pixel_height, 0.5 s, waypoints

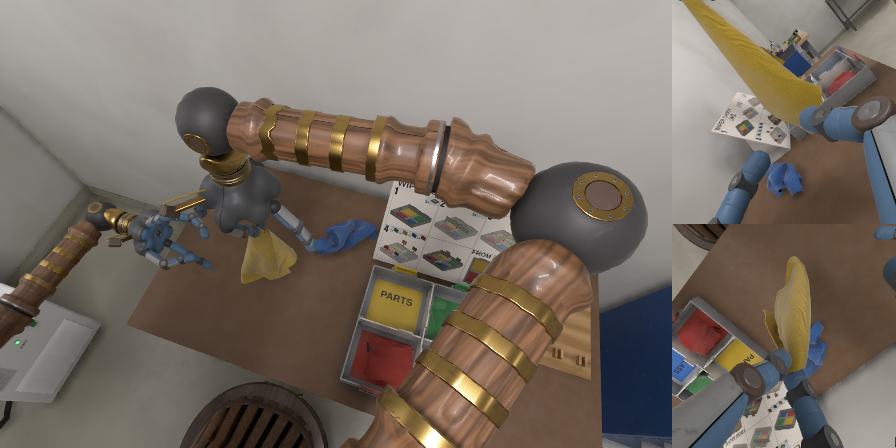R -156 611 324, -1 100 0, 31 0 95, 0, tips 0 -4 181, 115 0 177, -2 11 184, -115 0 177. L -356 831 387, 95 0 -31, -31 0 -95, 45, tips 0 32 179, 145 0 158, 0 -32 179, -146 0 157. Base. Camera 1090, 0 88 48, 100 0 0

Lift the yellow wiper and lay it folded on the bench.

R254227479t500534475i501500500m502447458r499500500 L196245259500500500499t500500500i500500500m500500500r500500500 B500500500
